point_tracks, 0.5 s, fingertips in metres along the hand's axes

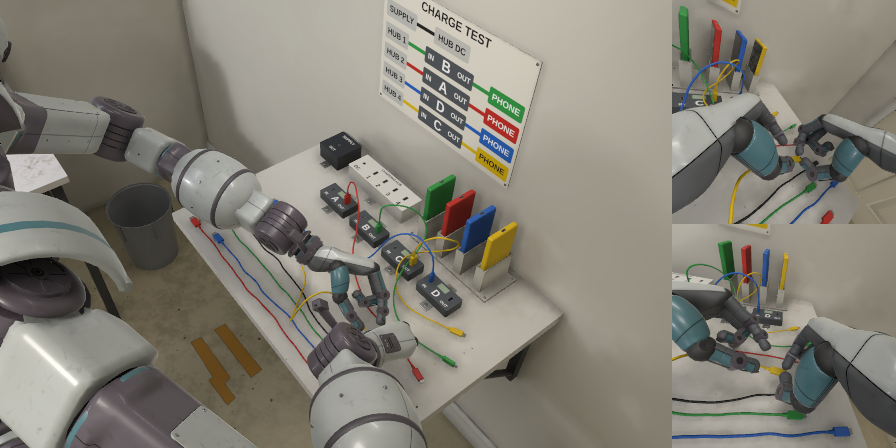R 84 250 1193, -12 41 90, 94 -25 24, 0, tips 24 44 134, 27 70 136, 9 55 79. L 65 187 1208, 28 95 -14, -93 23 -28, 11, tips 21 -36 153, 23 -80 155, 9 -54 93. Base. Camera 1882, 0 -69 -73
0: (390.7, 336.6, 1.085)
1: (373.6, 353.1, 1.191)
2: (383.1, 350.0, 1.196)
3 thumb: (0.024, 0.044, 0.134)
4 index: (0.027, 0.070, 0.136)
5 middle: (0.009, 0.055, 0.079)
10: (350.7, 259.7, 1.225)
11: (360.7, 320.4, 1.203)
12: (375.2, 316.1, 1.212)
13 thumb: (0.021, -0.036, 0.153)
14 index: (0.023, -0.080, 0.155)
15 middle: (0.009, -0.054, 0.093)
base: (0.000, 0.000, 0.000)

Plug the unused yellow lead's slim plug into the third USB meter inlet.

0: (390.7, 336.6, 1.085)
1: (373.5, 353.1, 1.191)
2: (383.2, 350.0, 1.196)
3 thumb: (0.025, 0.050, 0.131)
4 index: (0.028, 0.064, 0.133)
10: (345.1, 279.4, 1.232)
11: (361.9, 338.5, 1.205)
12: (375.6, 332.6, 1.216)
15 middle: (0.008, -0.054, 0.093)
